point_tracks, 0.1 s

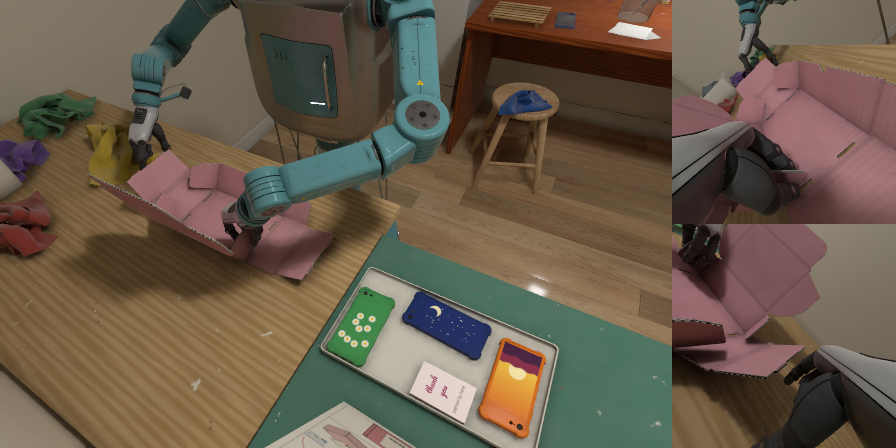R -455 -155 981, 5 75 66, -27 65 -71, 54, tips 15 -1 125, 15 94 125, 6 43 74. L -183 34 823, 7 66 74, 88 32 -36, 0, tips 15 -38 123, 24 -50 124, 5 -52 124. Base. Camera 664, -6 -66 -75
0: (137.6, 118.1, 0.902)
1: (164.3, 154.4, 1.008)
2: (146.7, 170.1, 0.955)
3: (0.015, -0.001, 0.125)
4: (0.015, 0.094, 0.125)
5: (0.006, 0.043, 0.074)
10: (234.3, 198.9, 0.734)
11: (252.7, 240.5, 0.819)
12: (245.2, 237.4, 0.827)
13: (0.015, -0.038, 0.123)
14: (0.024, -0.050, 0.124)
15: (0.005, -0.052, 0.124)
base: (0.000, 0.000, 0.000)

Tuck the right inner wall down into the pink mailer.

0: (148.9, 126.4, 0.908)
1: (176.5, 162.1, 1.012)
2: (158.4, 177.8, 0.959)
4: (0.015, 0.093, 0.125)
5: (0.006, 0.043, 0.075)
10: (234.3, 199.4, 0.735)
11: (252.8, 240.9, 0.821)
12: (245.3, 237.7, 0.828)
13: (0.014, -0.051, 0.118)
14: (0.020, -0.043, 0.121)
15: (0.005, -0.051, 0.123)
